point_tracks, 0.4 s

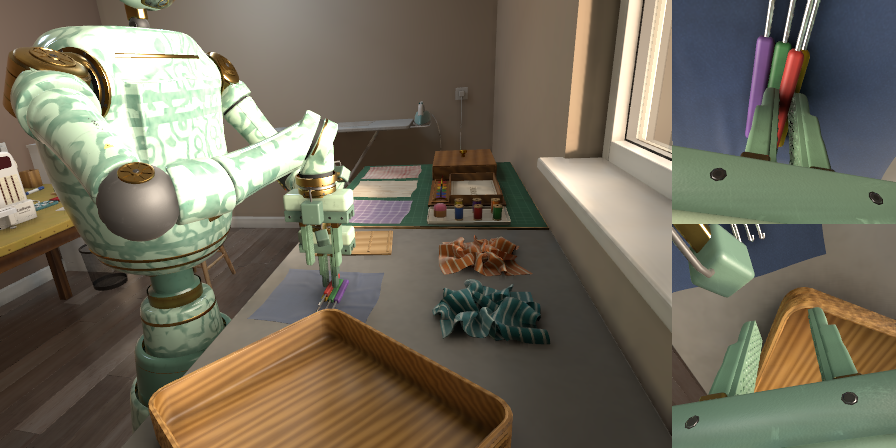R -22 60 766, 8 94 32, 96 2 -29, 39. L -12 123 941, 8 94 33, -96 -2 28, 10. Base. Camera 454, -8 -94 -33
0: (316.7, 191.2, 0.728)
1: (307.2, 256.1, 0.775)
2: (338.8, 257.6, 0.758)
10: (325.0, 227.8, 0.901)
11: (323.0, 279.2, 0.945)
12: (336.2, 280.0, 0.937)
base: (0.000, 0.000, 0.000)

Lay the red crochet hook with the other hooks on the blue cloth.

0: (316.5, 191.1, 0.728)
1: (307.1, 256.0, 0.775)
2: (338.8, 257.5, 0.758)
10: (324.7, 227.9, 0.902)
11: (320.6, 279.2, 0.947)
12: (338.3, 280.3, 0.936)
